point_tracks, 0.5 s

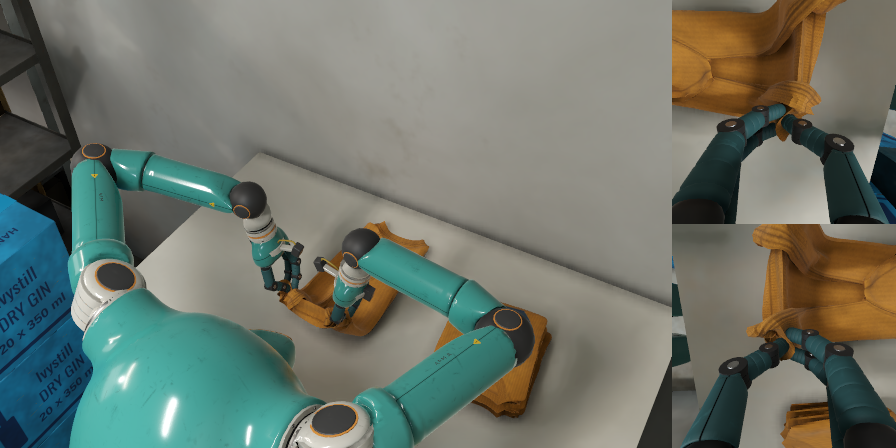R 13 180 1537, -14 58 80, 49 -66 57, 0, tips 0 -2 144, 12 9 148, -12 11 144. L -102 127 1603, 28 74 62, -50 66 -56, 0, tips 0 5 144, 12 -6 147, -12 -12 145. Camera 1327, -5 -72 -70
0: (350.9, 281.5, 1.441)
1: (339.1, 316.5, 1.532)
2: (344.0, 309.2, 1.543)
3: (0.000, -0.002, 0.144)
4: (0.012, 0.009, 0.148)
5: (-0.012, 0.011, 0.144)
10: (267.1, 242.6, 1.529)
11: (283.8, 287.3, 1.597)
12: (288.9, 280.5, 1.608)
13: (0.000, 0.005, 0.144)
14: (0.012, -0.006, 0.147)
15: (-0.012, -0.012, 0.145)

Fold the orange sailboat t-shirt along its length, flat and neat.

0: (360.0, 261.0, 1.444)
1: (347.9, 296.6, 1.535)
2: (352.7, 289.4, 1.546)
3: (0.000, 0.025, 0.126)
4: (0.012, -0.018, 0.133)
5: (-0.012, -0.006, 0.136)
10: (275.0, 224.0, 1.530)
11: (291.6, 268.9, 1.599)
12: (296.6, 262.2, 1.610)
13: (0.000, -0.020, 0.128)
14: (0.012, 0.018, 0.133)
15: (-0.012, 0.006, 0.136)
